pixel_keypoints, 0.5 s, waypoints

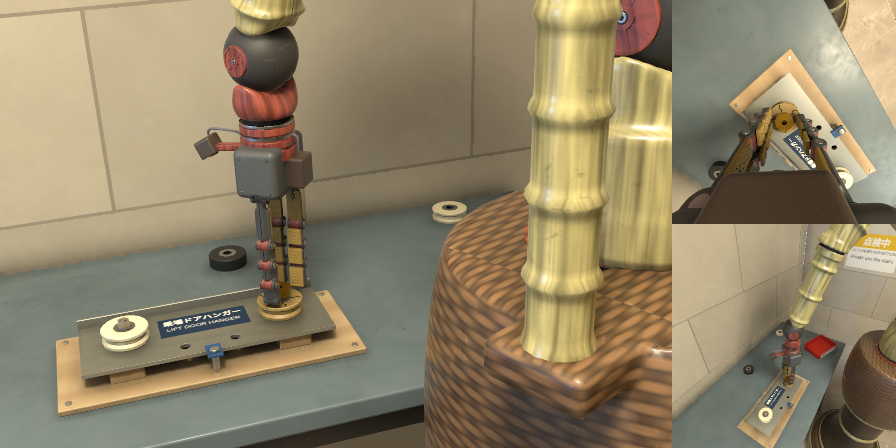R -69 67 1063, 5 91 40, -33 39 -86, 40. Camera 557, -5 -92 -39

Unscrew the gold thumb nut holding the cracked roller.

R436445499447575483439585516
